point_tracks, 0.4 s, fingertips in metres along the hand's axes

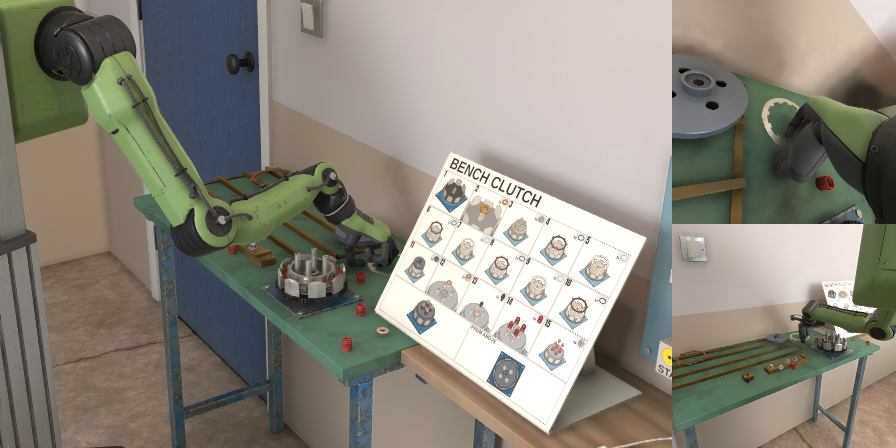R 70 90 1938, 2 92 40, 100 -3 3, 11, tips 17 29 106, 17 66 107, 7 43 74, -10 40 66. Base. Camera 844, 1 -92 -40
0: (370.1, 212.9, 1.891)
1: (362.5, 268.2, 1.938)
2: (377.8, 267.8, 1.939)
3 thumb: (0.017, 0.029, 0.106)
4 index: (0.017, 0.066, 0.107)
5 middle: (0.007, 0.043, 0.074)
6 ring: (-0.010, 0.040, 0.066)
base: (0.000, 0.000, 0.000)

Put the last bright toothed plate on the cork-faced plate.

0: (370.2, 213.2, 1.891)
1: (364.3, 268.5, 1.938)
2: (376.1, 268.2, 1.939)
3 thumb: (0.017, 0.034, 0.106)
4 index: (0.018, 0.060, 0.108)
